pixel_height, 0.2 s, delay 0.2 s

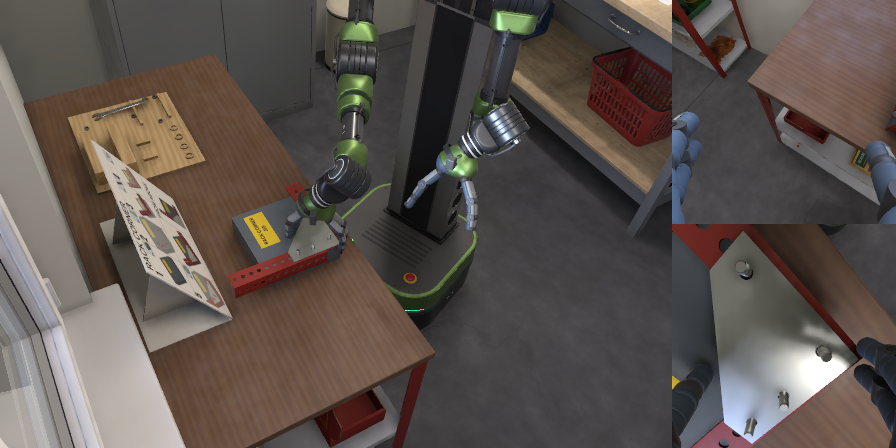R 3 1159 998, 2 100 5, 99 -1 -16, 113, tips 0 -66 145, 12 65 146, -12 64 146. L 275 1016 956, -26 77 -59, -85 11 52, 126, tips 0 75 145, 12 -74 147, -12 -74 147. Base. Camera 1229, 3 74 67, 100 -4 0

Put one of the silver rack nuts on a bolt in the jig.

R315229096500500500499t500501500i500500500m500501500 L439212214 B500500500
